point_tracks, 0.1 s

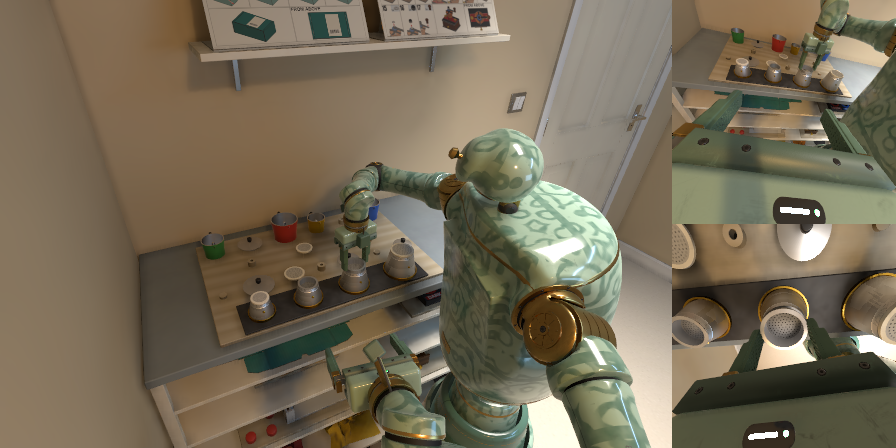R 54 108 1091, 0 84 54, 84 -30 46, 61. L 47 221 676, -24 -22 95, 97 -15 21, 110. Base. Camera 1637, 0 -85 -53
0: (355.0, 225.4, 1.027)
1: (342.2, 265.6, 1.073)
2: (365.3, 255.9, 1.110)
10: (386.4, 391.1, 0.562)
11: (396.0, 339.9, 0.689)
12: (326.1, 356.1, 0.662)
base: (0.000, 0.000, 0.000)

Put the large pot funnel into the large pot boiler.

0: (355.1, 227.5, 1.030)
1: (343.8, 266.9, 1.078)
2: (364.1, 258.3, 1.111)
10: (386.4, 391.2, 0.562)
11: (396.0, 340.0, 0.689)
12: (326.1, 356.1, 0.662)
